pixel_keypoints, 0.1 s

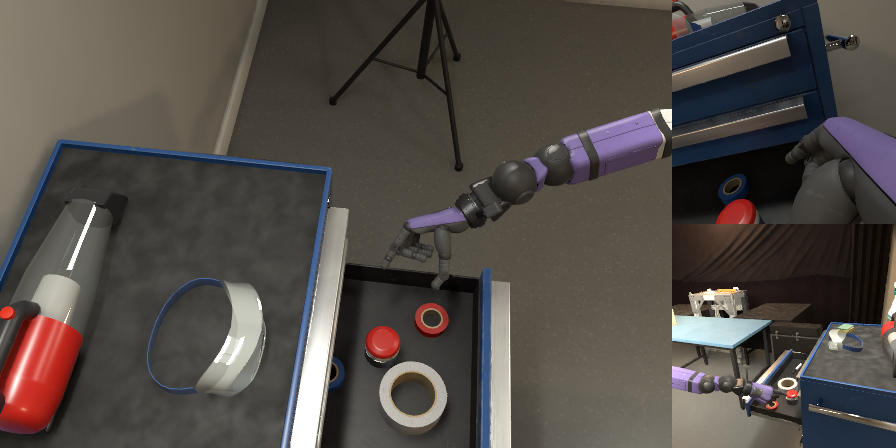R 130 84 1181, -32 94 8, -92 -33 20, 50, tips 15 0 122, 15 94 121, 6 36 86, -8 30 77, -17 31 68. Camera 1848, 0 -53 -85

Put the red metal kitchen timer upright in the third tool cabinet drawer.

R604445500599551501563532500t500500500i500500500m500500499r500500500l500501501
